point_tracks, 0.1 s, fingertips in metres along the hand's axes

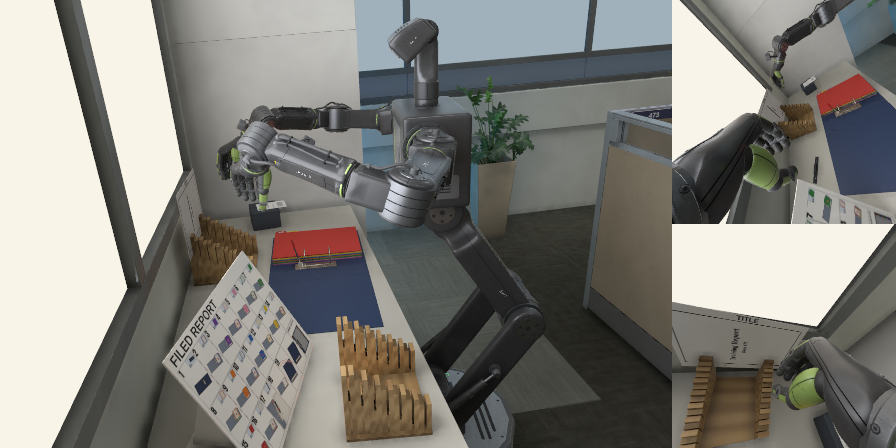R -351 -155 1690, -10 98 17, -94 -15 32, 12, tips 15 33 125, 21 60 125, 4 60 125, -12 61 121, -28 63 109. L -171 -54 1170, -2 81 59, 35 55 -75, 29, tips 15 -25 124, 21 -69 125, 4 -69 125, -12 -70 122, -27 -72 109. Base. Camera 775, -7 -92 -38
0: (229.7, 138.2, 1.670)
1: (231.5, 176.0, 1.685)
2: (222.9, 174.7, 1.695)
3 thumb: (0.015, 0.033, 0.125)
4 index: (0.021, 0.060, 0.125)
5 middle: (0.004, 0.060, 0.125)
6 ring: (-0.012, 0.061, 0.121)
7 little: (-0.028, 0.063, 0.109)
10: (255.5, 151.7, 1.099)
11: (261.9, 204.8, 1.151)
12: (256.6, 193.5, 1.188)
13 thumb: (0.015, -0.025, 0.124)
14 index: (0.021, -0.069, 0.125)
15 middle: (0.004, -0.069, 0.125)
16 ring: (-0.012, -0.070, 0.122)
17 little: (-0.027, -0.072, 0.109)
base: (0.000, 0.000, 0.000)

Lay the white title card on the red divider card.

0: (218.8, 136.1, 1.631)
1: (217.3, 174.3, 1.657)
2: (208.0, 171.9, 1.661)
4 index: (0.021, 0.061, 0.125)
10: (255.5, 151.5, 1.099)
11: (261.8, 204.6, 1.151)
12: (256.6, 193.3, 1.188)
14 index: (0.021, -0.068, 0.126)
17 little: (-0.027, -0.071, 0.109)
